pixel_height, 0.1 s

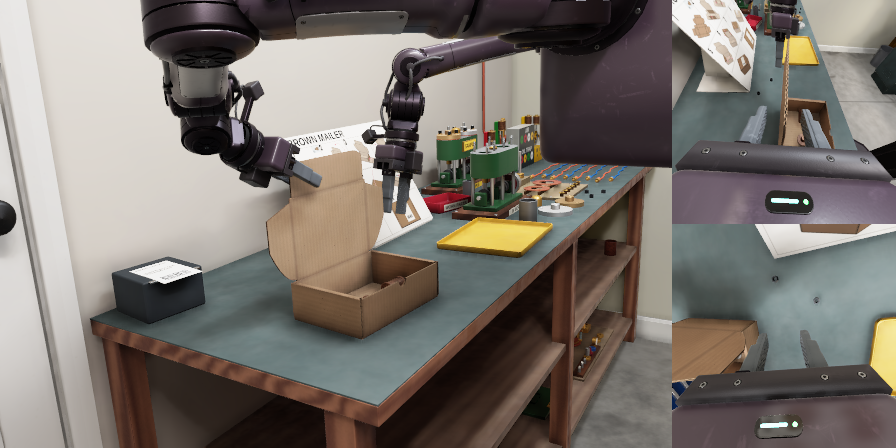R 101 272 1216, -16 97 -20, 61 26 75, 43. L -66 165 995, 57 50 64, 75 -2 -66, 46. Base. Camera 397, -1 24 97, 100 6 0

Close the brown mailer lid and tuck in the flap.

R389207126500503500500 L305180227500500500500 B500500500
